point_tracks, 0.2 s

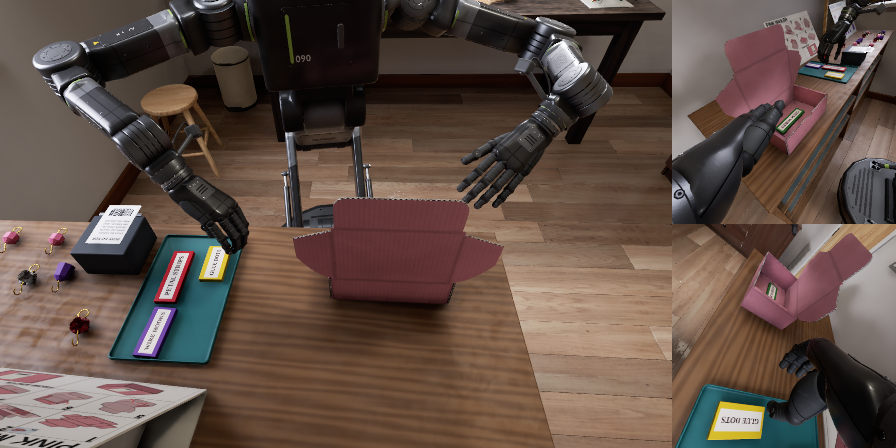R -218 24 750, 1 75 66, 94 22 -27, 51, tips 15 14 125, 21 80 126, 4 80 126, -12 80 121, -27 83 110. L 289 -103 775, -36 42 83, 60 -57 55, 30, tips 56 -104 75, 27 -143 97, 5 -153 102, -17 -145 97, -40 -123 85. Base. Camera 1454, -4 -67 -74
0: (210.6, 185.3, 0.671)
1: (209.4, 231.0, 0.760)
2: (240.1, 239.3, 0.740)
3: (0.015, 0.014, 0.125)
4: (0.021, 0.080, 0.126)
5: (0.004, 0.080, 0.126)
6: (-0.012, 0.080, 0.121)
7: (-0.027, 0.083, 0.110)
10: (522.2, 136.3, 0.676)
11: (481.7, 166.3, 0.789)
12: (472.0, 178.5, 0.762)
13: (0.056, -0.104, 0.075)
14: (0.027, -0.143, 0.097)
15: (0.005, -0.153, 0.102)
16: (-0.017, -0.145, 0.097)
17: (-0.040, -0.123, 0.085)
base: (0.000, 0.000, 0.000)

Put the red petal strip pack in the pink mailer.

0: (168.6, 201.8, 0.673)
1: (172.5, 245.1, 0.764)
2: (207.3, 249.4, 0.751)
3: (0.015, 0.011, 0.125)
4: (0.021, 0.083, 0.126)
5: (0.004, 0.082, 0.125)
6: (-0.012, 0.082, 0.121)
7: (-0.027, 0.085, 0.110)
10: (522.1, 136.3, 0.675)
11: (481.6, 166.4, 0.789)
12: (471.9, 178.5, 0.762)
15: (0.005, -0.154, 0.102)
16: (-0.017, -0.144, 0.098)
